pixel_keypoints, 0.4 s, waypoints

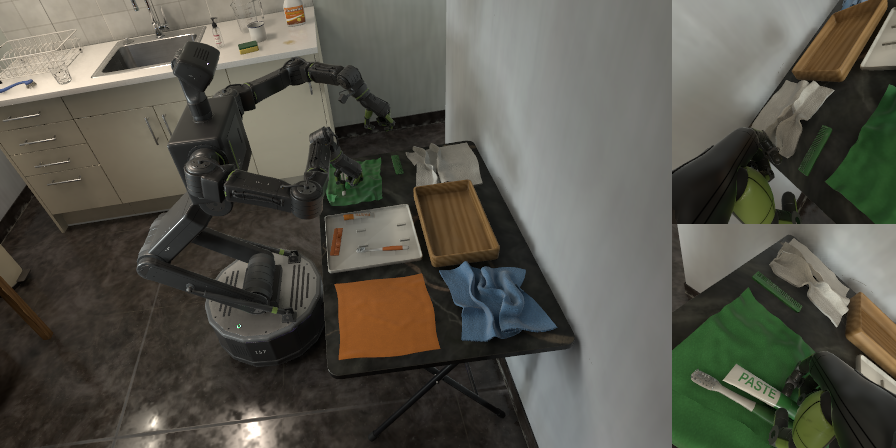R 45 -136 1682, -6 74 67, 100 5 4, 7, tips 17 29 106, 19 58 108, 7 45 62, -10 43 56, -22 41 51. L 160 -340 1724, 14 73 67, -90 -18 40, 23, tips 16 -21 106, 17 -73 108, 6 -43 74, -10 -40 66, -22 -39 60. Base. Camera 1029, -15 -73 -66

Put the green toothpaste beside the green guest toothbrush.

R514400500507441500516442500t500497501i500503500m500499501r500500500l501499501 L540316500536359501549361499t500501500i500500500m500500500r500500500l500500500 B500500500
